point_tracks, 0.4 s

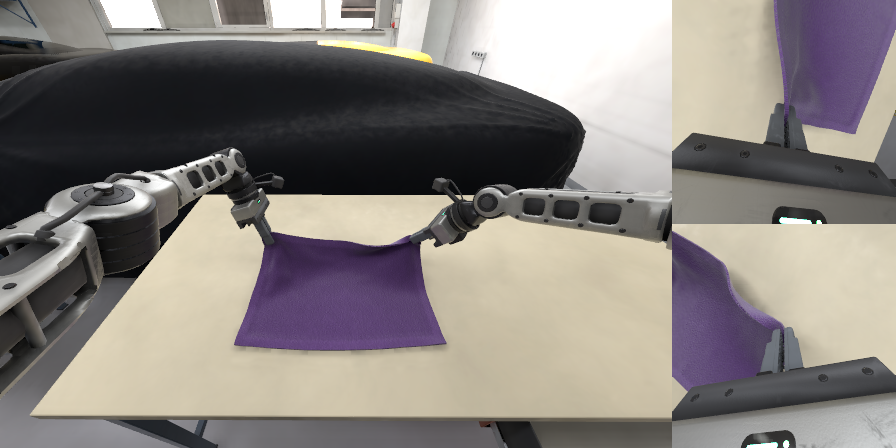R 210 35 616, -44 37 81, 65 -49 58, 4. L -176 39 623, 31 82 48, -1 50 -86, 3. Base. Head -3 40. Camera 721, 0 -77 -64
0: (455.0, 218.6, 0.518)
1: (413.5, 239.0, 0.609)
2: (417.6, 234.2, 0.623)
10: (246.2, 198.0, 0.566)
11: (267.3, 240.2, 0.613)
12: (269.5, 235.3, 0.633)
base: (0.000, 0.000, 0.000)
head: (-0.061, 0.699)

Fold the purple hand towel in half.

0: (461.1, 218.1, 0.496)
1: (416.8, 238.7, 0.587)
2: (421.0, 233.8, 0.601)
10: (240.5, 198.7, 0.539)
11: (264.1, 240.4, 0.596)
12: (266.1, 235.5, 0.612)
